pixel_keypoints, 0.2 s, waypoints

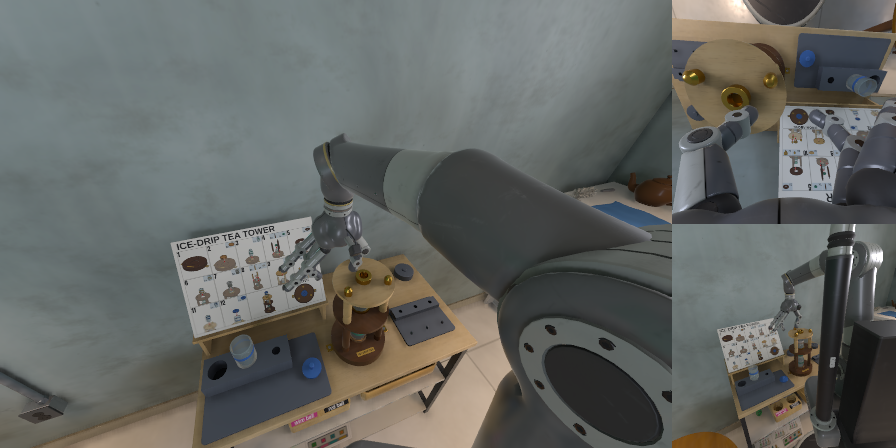R -1 113 598, -3 82 58, -94 17 -28, 70, tips 0 -48 176, 30 125 157, 0 46 178, -30 125 157. Base. Camera 811, 0 -81 -58

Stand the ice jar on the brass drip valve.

R460534489479582489447594492t500500500i500499501m500500499r500499501 B500500500
